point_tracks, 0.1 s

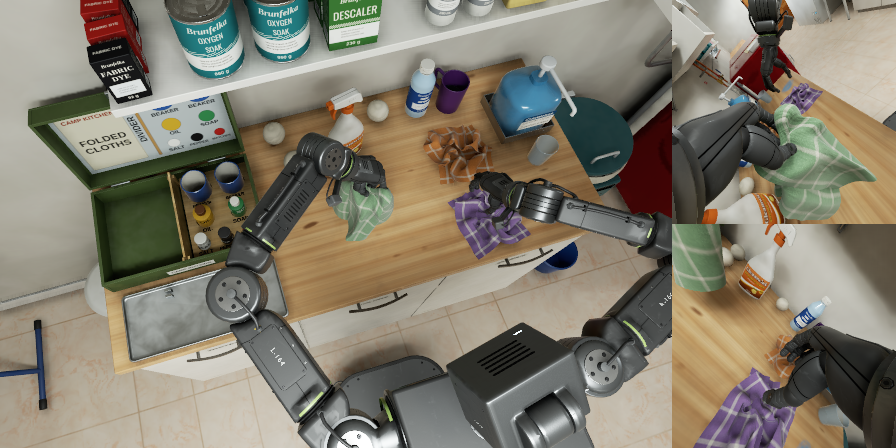R 346 -59 1096, -2 34 94, -42 -86 30, 53, tips 13 7 105, 18 72 106, 3 72 105, -11 73 102, -24 74 92. L 71 -72 1012, 1 37 93, -98 20 -7, 0, tips 17 -36 102, 17 -55 104, 2 -42 108, -10 -40 103, -23 -41 92. Base. Camera 2077, 1 -37 -93
0: (498.3, 176.4, 0.984)
1: (488.3, 211.2, 1.086)
2: (472.6, 185.6, 1.107)
3: (0.013, 0.007, 0.105)
4: (0.018, 0.072, 0.106)
5: (0.003, 0.072, 0.105)
6: (-0.011, 0.073, 0.102)
7: (-0.024, 0.074, 0.092)
10: (370.7, 163.7, 0.901)
11: (362.7, 191.3, 1.012)
12: (371.7, 189.5, 1.013)
13: (0.017, -0.036, 0.102)
14: (0.017, -0.055, 0.104)
15: (0.002, -0.042, 0.108)
16: (-0.010, -0.040, 0.103)
17: (-0.023, -0.041, 0.092)
base: (0.000, 0.000, 0.000)

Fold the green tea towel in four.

0: (498.3, 176.5, 0.983)
1: (488.4, 211.3, 1.086)
2: (472.6, 185.6, 1.107)
7: (-0.023, 0.074, 0.092)
10: (370.7, 163.6, 0.901)
11: (362.7, 191.2, 1.011)
12: (371.7, 189.4, 1.013)
13: (0.016, -0.058, 0.089)
14: (0.017, -0.045, 0.101)
15: (0.005, -0.029, 0.100)
16: (-0.010, -0.041, 0.102)
